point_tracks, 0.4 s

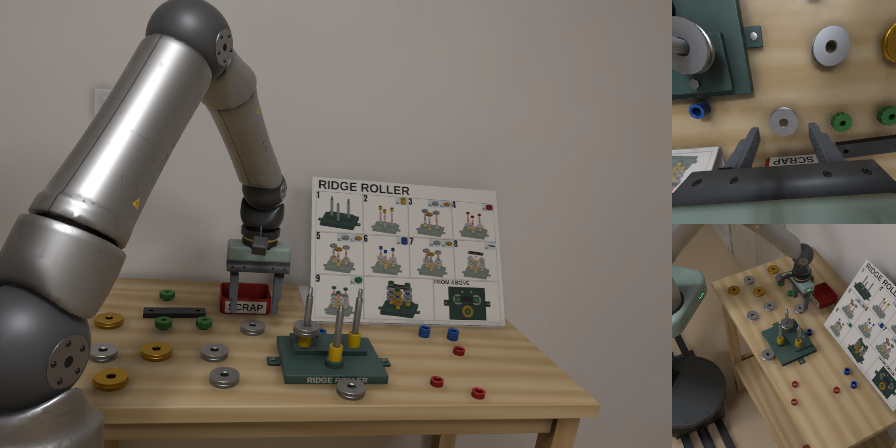R -151 151 1071, -12 96 25, -97 -6 -22, 64. Base. Camera 1319, 12 -96 -25
0: (258.6, 242.9, 1.041)
1: (275.9, 305.6, 1.080)
2: (230.0, 304.2, 1.062)
base: (0.000, 0.000, 0.000)

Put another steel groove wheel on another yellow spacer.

0: (257.3, 257.8, 1.048)
1: (274.5, 319.6, 1.087)
2: (228.9, 318.4, 1.068)
